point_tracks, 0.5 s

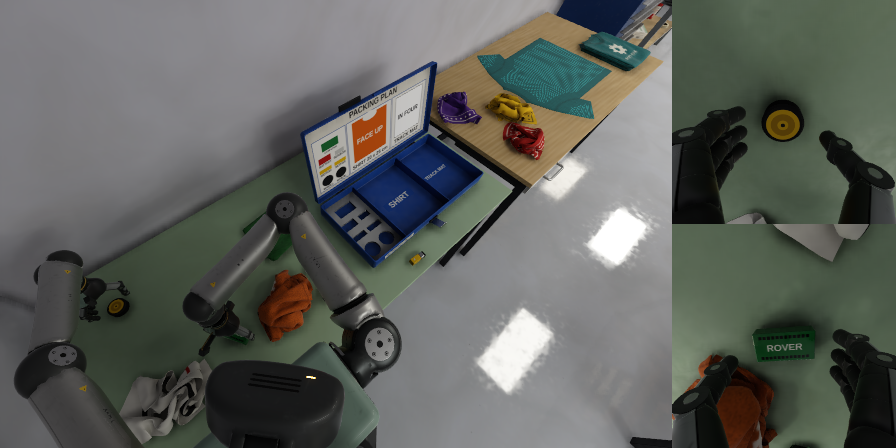R -323 335 948, -2 52 85, -95 -27 15, 105, tips 0 -62 145, 23 61 147, 0 61 147, -23 61 147. L -736 254 982, -3 52 85, 75 -55 36, 81, tips 0 50 145, 23 -50 146, 0 -49 146, -23 -50 146. Base. Camera 1053, 3 -52 -85
0: (220.4, 320.3, 0.846)
1: (250.1, 336.3, 0.939)
2: (214.2, 323.4, 0.957)
3: (0.000, -0.062, 0.145)
4: (0.023, 0.061, 0.147)
5: (0.000, 0.061, 0.147)
6: (-0.023, 0.061, 0.147)
10: (83.2, 288.6, 0.880)
11: (124.1, 291.2, 1.000)
12: (92.1, 311.3, 0.964)
13: (0.000, 0.050, 0.145)
14: (0.023, -0.050, 0.146)
15: (0.000, -0.049, 0.146)
16: (-0.023, -0.050, 0.146)
base: (0.000, 0.000, 0.000)

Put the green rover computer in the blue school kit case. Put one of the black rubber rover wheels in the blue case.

0: (221.6, 321.3, 0.856)
1: (250.6, 336.9, 0.949)
2: (215.7, 324.4, 0.967)
3: (0.000, -0.061, 0.145)
4: (0.023, 0.060, 0.146)
5: (0.000, 0.059, 0.146)
6: (-0.023, 0.060, 0.146)
10: (86.3, 290.4, 0.890)
11: (125.7, 293.2, 1.010)
12: (95.6, 312.3, 0.975)
13: (0.000, 0.049, 0.145)
14: (0.023, -0.047, 0.147)
15: (0.000, -0.048, 0.147)
16: (-0.023, -0.047, 0.147)
